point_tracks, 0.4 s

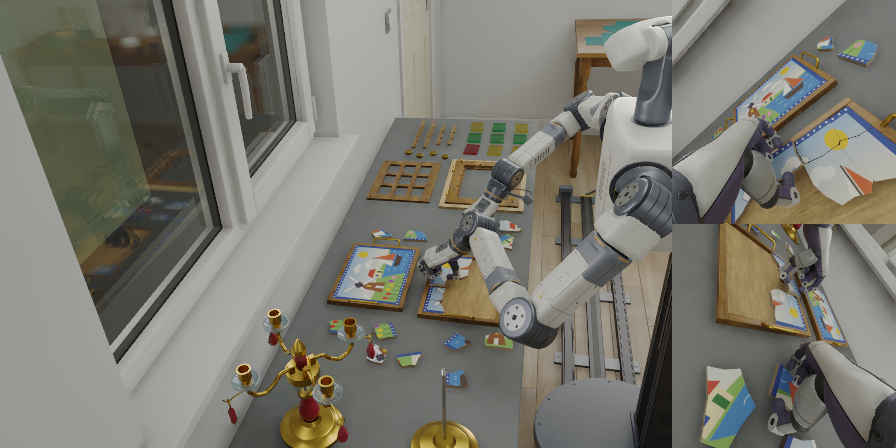R 430 51 1963, 3 78 62, -82 37 -43, 29, tips 16 16 107, 16 77 108, 6 43 74, -10 40 66, -22 39 59. L 285 153 1792, 10 84 53, 95 9 -31, 24, tips 17 -19 107, 17 -72 108, 6 -45 63, -10 -43 56, -22 -42 51. Base. Camera 1126, -9 -84 -53
0: (481.5, 208.4, 1.889)
1: (482.8, 236.9, 1.974)
2: (471.1, 243.0, 1.953)
3: (0.016, 0.016, 0.107)
4: (0.016, 0.077, 0.108)
5: (0.006, 0.043, 0.074)
6: (-0.010, 0.040, 0.066)
7: (-0.022, 0.039, 0.059)
10: (437.5, 242.6, 1.728)
11: (446.1, 279.3, 1.785)
12: (430.1, 277.4, 1.799)
13: (0.017, -0.019, 0.107)
14: (0.017, -0.072, 0.108)
15: (0.006, -0.045, 0.063)
16: (-0.010, -0.043, 0.056)
17: (-0.022, -0.042, 0.051)
base: (0.000, 0.000, 0.000)

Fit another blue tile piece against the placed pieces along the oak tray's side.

0: (481.5, 208.6, 1.889)
1: (480.6, 238.2, 1.970)
2: (473.3, 242.0, 1.957)
3: (0.016, 0.022, 0.106)
4: (0.016, 0.070, 0.108)
7: (-0.021, 0.039, 0.059)
10: (437.6, 244.5, 1.731)
11: (443.3, 280.8, 1.791)
12: (433.0, 279.5, 1.800)
13: (0.017, -0.030, 0.104)
14: (0.019, -0.061, 0.103)
16: (-0.010, -0.043, 0.055)
17: (-0.021, -0.041, 0.051)
